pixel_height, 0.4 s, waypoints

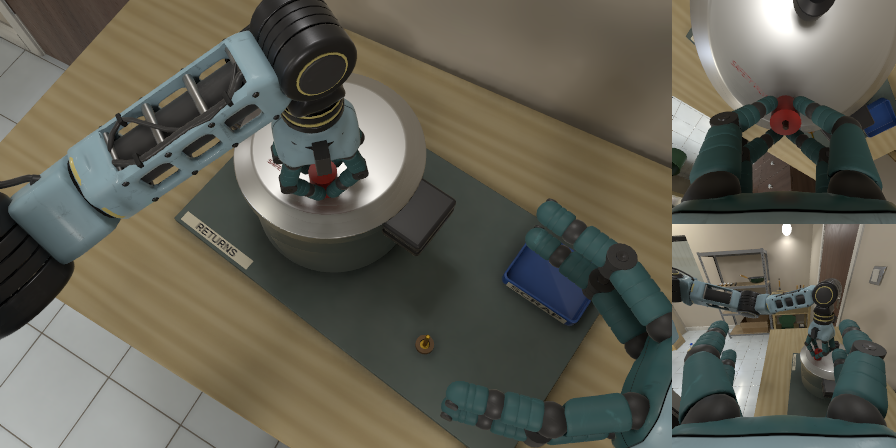R 93 371 98, -86 7 51, 51 4 86, 112, tips 19 -66 131, 19 66 131, -19 66 131, -19 -66 131. L -43 594 317, 0 100 0, 98 0 20, 15, tips 19 17 131, 19 -14 132, -19 -7 129, -19 9 129. Base. Camera 807, -4 92 40, 100 5 0

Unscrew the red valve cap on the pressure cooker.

R509311436500500500500 L321176213500501500492t500497499i500511496m500506499r500494499 B500500500
